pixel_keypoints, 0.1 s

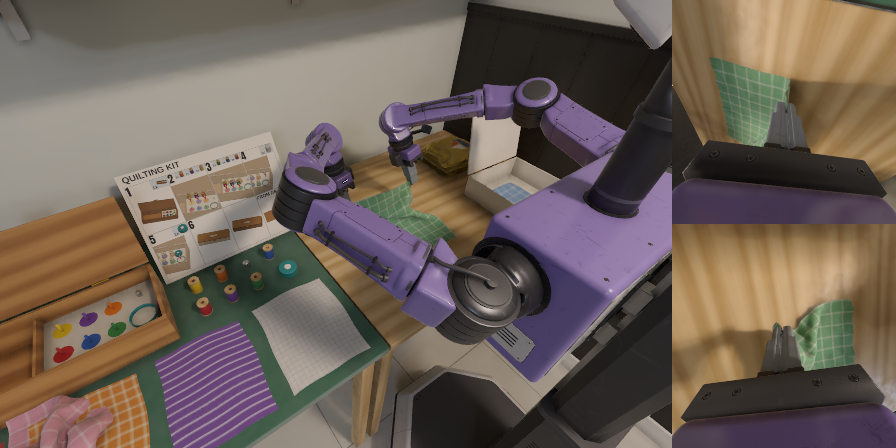R 241 -142 1050, 37 72 59, 51 37 -77, 2. L 29 -45 953, 29 77 56, -52 -37 77, 2. Base. Camera 717, -2 -74 -67

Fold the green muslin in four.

R560390531564433537571438532 L494429530501476536507482531 B500500500
